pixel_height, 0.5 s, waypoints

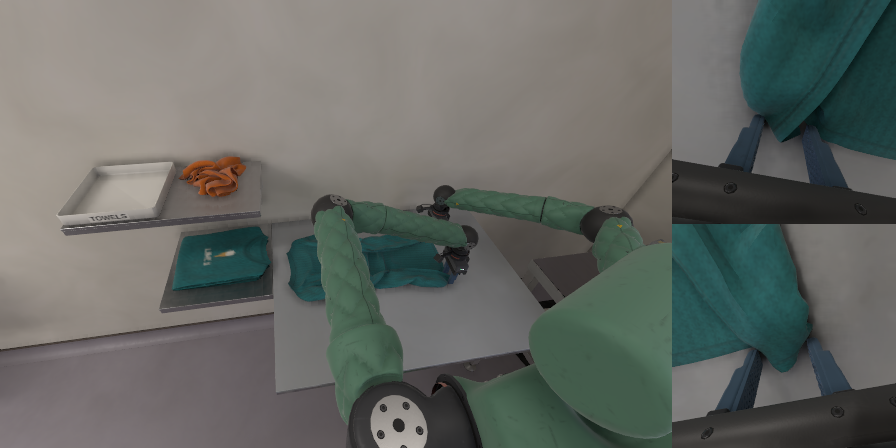R 447 951 991, 0 100 0, -11 0 99, 48. L 452 952 754, -1 100 0, -11 0 99, 41. Base. Camera 966, 1 67 74, 100 -2 0

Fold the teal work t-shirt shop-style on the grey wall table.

R432233015500500500500 L447274016500500499497 B500500500
